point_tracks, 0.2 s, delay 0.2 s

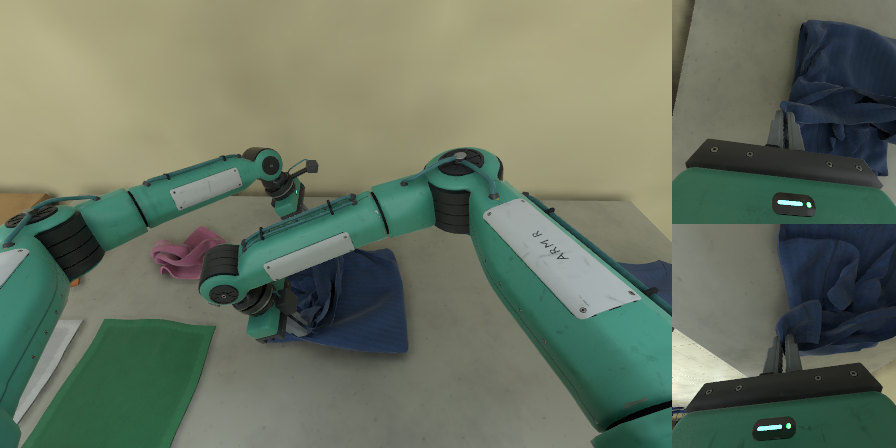R -71 204 590, 47 61 64, 0 -72 70, 6. L -66 -3 787, 47 62 63, -1 72 -70, 4. Base. Head 0 46. Camera 1476, 0 -69 -72
0: (260.9, 298.9, 0.514)
1: (298.4, 332.7, 0.582)
2: (299.5, 320.3, 0.599)
10: (283.8, 190.6, 0.712)
11: (309.8, 225.2, 0.779)
12: (310.4, 218.7, 0.796)
base: (0.000, 0.000, 0.000)
head: (-0.002, 0.799)

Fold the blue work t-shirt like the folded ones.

0: (246.1, 307.9, 0.534)
1: (285.9, 338.7, 0.601)
2: (287.2, 326.9, 0.618)
10: (272.1, 199.8, 0.735)
11: (299.8, 231.8, 0.801)
12: (300.5, 225.8, 0.816)
